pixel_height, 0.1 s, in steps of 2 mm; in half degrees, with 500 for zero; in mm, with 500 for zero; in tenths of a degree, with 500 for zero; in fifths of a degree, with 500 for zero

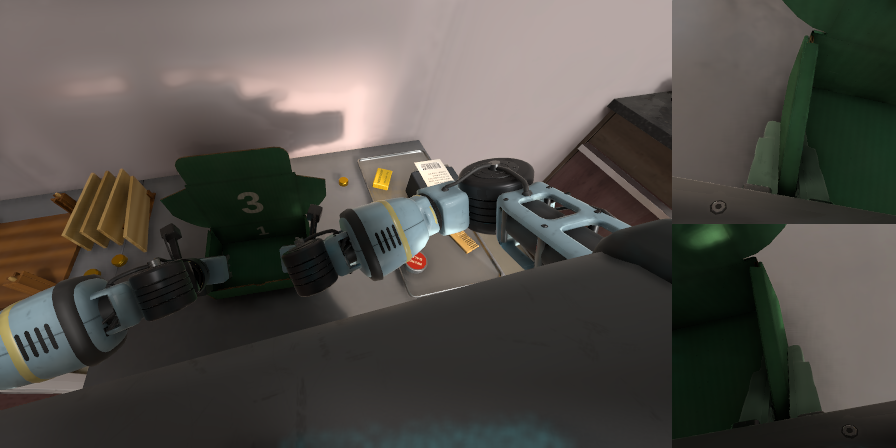R -60 523 289, -10 80 60, 99 0 16, 9. L -278 529 255, -11 80 59, 99 1 17, 9. Base. Head -14 56. Camera 1355, 0 82 57, 100 0 0

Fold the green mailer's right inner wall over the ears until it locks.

R310249410500501500499 L215263410501502501491 B500500500
